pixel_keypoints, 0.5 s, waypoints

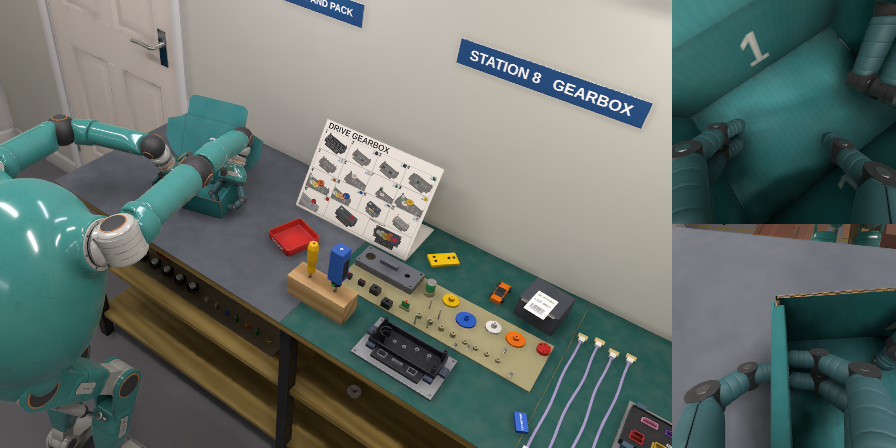R -356 -47 1958, -24 97 4, -95 -24 19, 5, tips 0 -12 129, 12 10 131, -12 11 129. L -484 -106 2003, 25 52 81, 56 61 -57, 84, tips 0 51 146, 12 -50 147, -12 -51 147. Base. Camera 1273, 9 -76 -64

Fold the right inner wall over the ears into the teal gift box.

R397424502390480502386478501t500505497i500495497m500498499 L335425506358470506346445504t500501500i500500500m500507501 B500500500
